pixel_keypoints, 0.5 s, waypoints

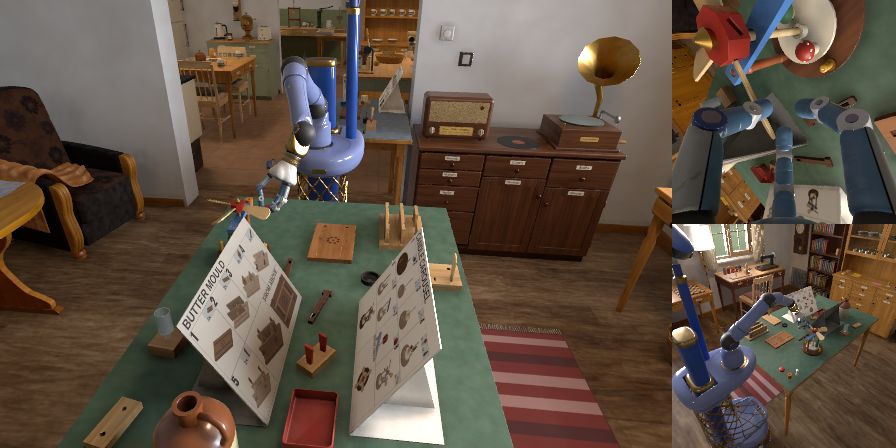R -211 -55 1318, -45 89 8, 86 40 31, 26, tips 0 -21 146, 18 10 147, -18 10 146. Base. Camera 801, 1 -87 -49

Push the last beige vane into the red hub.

R431429460412483461430490456t500500500i500500500m500500500 B500500500
